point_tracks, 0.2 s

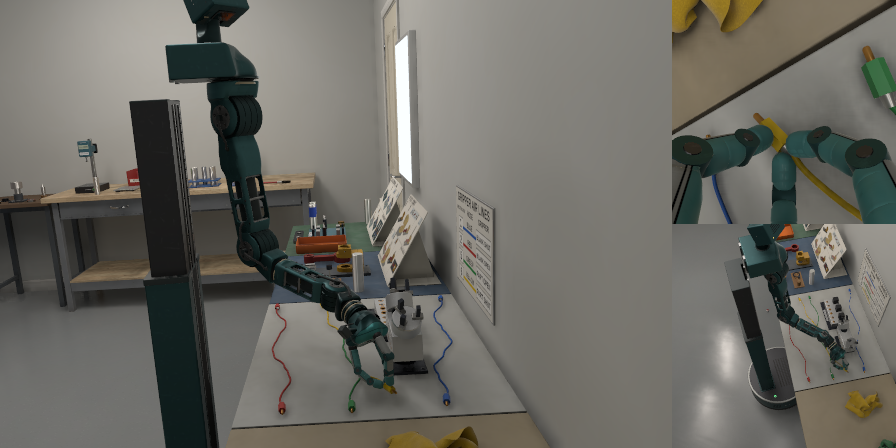R 107 346 1261, 35 88 -33, -41 46 79, 10, tips 0 -18 152, 9 5 149, -9 5 149. Base. Camera 646, -6 -98 -20
0: (363.7, 329.0, 1.301)
1: (386.8, 378.5, 1.250)
2: (380.3, 381.8, 1.273)
3: (0.000, -0.018, 0.152)
4: (0.009, 0.005, 0.149)
5: (-0.009, 0.005, 0.149)
base: (0.000, 0.000, 0.000)

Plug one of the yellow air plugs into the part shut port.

0: (346.5, 320.7, 1.308)
1: (372.0, 367.9, 1.260)
2: (366.5, 371.3, 1.272)
3: (0.000, -0.019, 0.153)
4: (-0.003, -0.002, 0.141)
5: (0.003, -0.002, 0.141)
base: (0.000, 0.000, 0.001)
